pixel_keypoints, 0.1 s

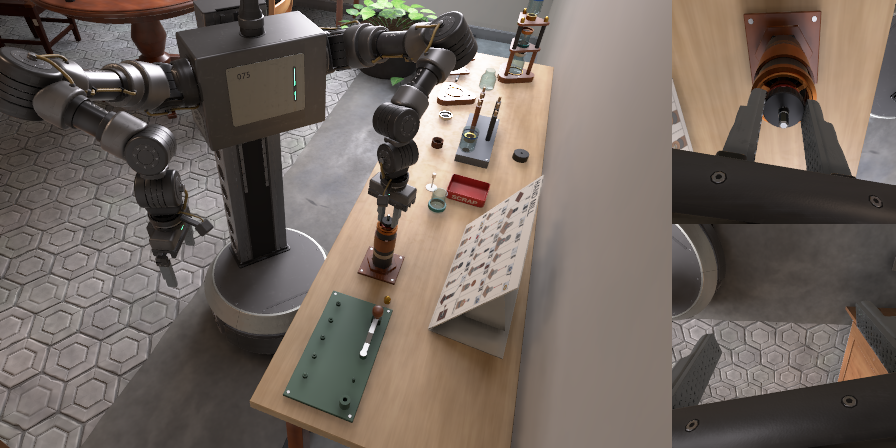R -343 81 1042, -3 71 70, -9 70 -71, 110. L 136 -12 1232, -3 71 70, -81 -43 40, 30. Base. Camera 1764, 3 -71 -70

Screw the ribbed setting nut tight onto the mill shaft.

R333495500 L556439501548484504554500498 B500500500
